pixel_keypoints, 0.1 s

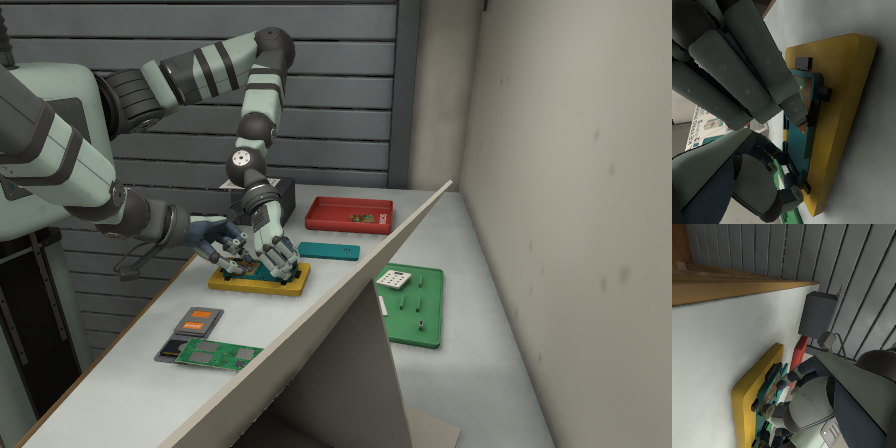R -152 65 703, 76 63 16, 15 -41 90, 13, tips 13 22 105, 13 57 105, 6 37 62, -8 33 55. L -66 78 695, 63 74 23, 13 -40 91, 6, tips 14 -26 90, 15 -52 91, 5 -37 63, -8 -34 55. Base. Camera 376, 1 -91 -41

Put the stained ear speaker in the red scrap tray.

R349493502402571498410553505t500500500i502501501m500500499r500500499 L409489501460567498458576505t500496500i500504500m500499500r500500500 B500500500
